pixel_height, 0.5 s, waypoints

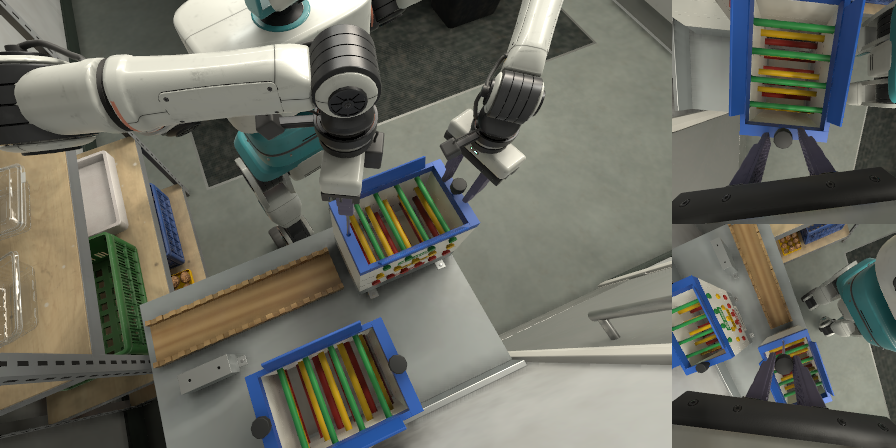R -3 494 242, 0 100 0, 12 0 99, 30. L 230 640 337, 0 100 0, -59 0 80, 51. Base. Camera 912, -4 93 37, 100 4 0

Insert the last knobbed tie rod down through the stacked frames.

R347217335499499501470 L458185271 B500500500
